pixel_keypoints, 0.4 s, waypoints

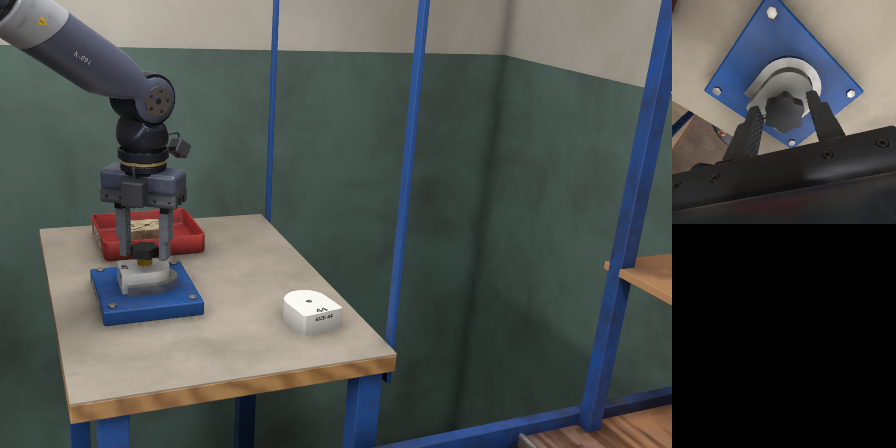R -280 36 1118, -7 94 32, 99 11 -12, 49. Camera 1296, 7 -94 -33

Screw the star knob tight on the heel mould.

R308418499288543475330529523
